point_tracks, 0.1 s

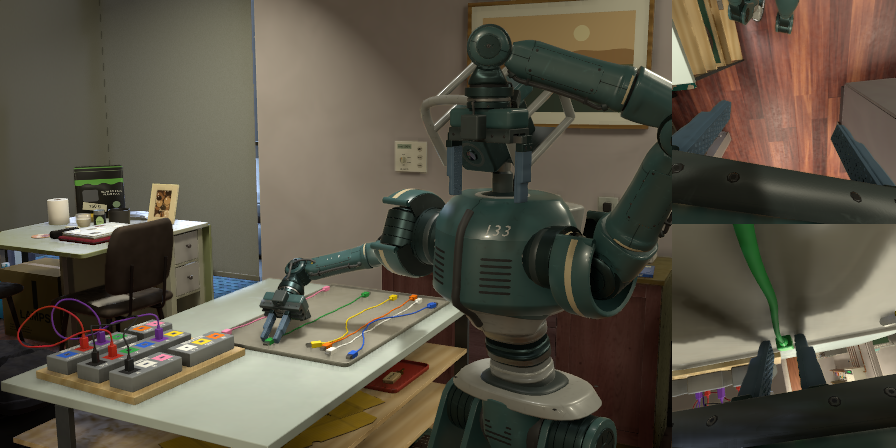R -160 277 2003, -31 72 -62, 92 5 -39, 24. L 224 -50 1207, 1 99 17, 67 12 -74, 110. Base. Camera 633, -1 -99 -17
0: (286.7, 297.7, 2.078)
1: (262.0, 334.8, 2.012)
2: (278.0, 336.7, 1.995)
10: (487.6, 107.8, 1.187)
11: (522.7, 193.6, 1.160)
12: (452.2, 185.8, 1.255)
base: (0.000, 0.000, 0.000)

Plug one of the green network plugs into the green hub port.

0: (286.5, 297.6, 2.078)
1: (266.3, 335.6, 2.008)
2: (273.6, 336.4, 2.000)
10: (487.3, 107.7, 1.187)
11: (522.4, 193.4, 1.160)
12: (451.9, 185.6, 1.255)
